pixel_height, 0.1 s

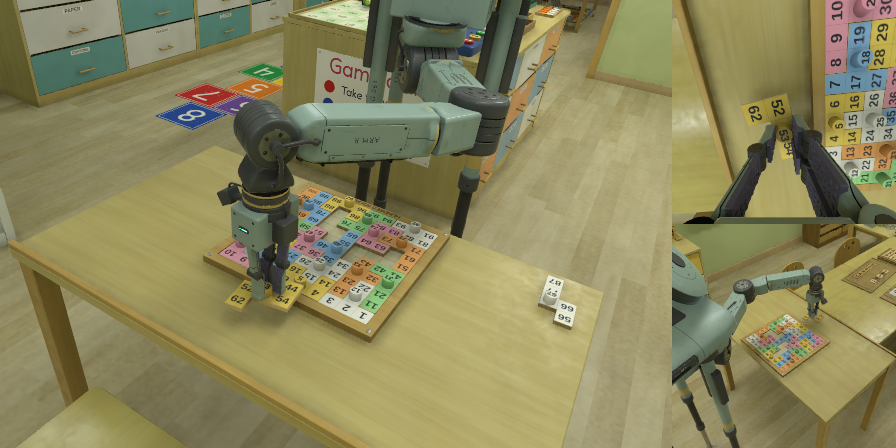R -65 533 614, 0 100 0, 60 0 80, 19. Base. Camera 603, 4 56 83, 100 -8 0

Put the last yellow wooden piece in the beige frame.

R277275072500466500494 B500500500
